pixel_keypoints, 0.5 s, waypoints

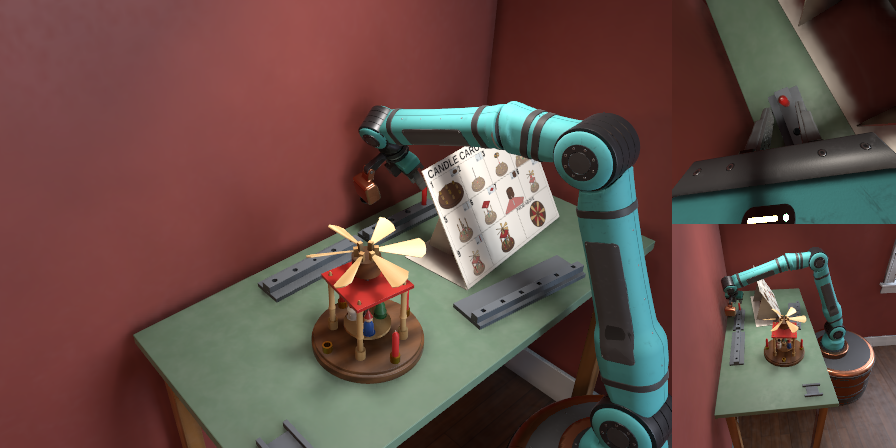R 219 -114 1680, 50 55 67, 46 48 -75, 32. Camera 961, -4 -83 -56

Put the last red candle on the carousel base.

R568410519582443518592456518
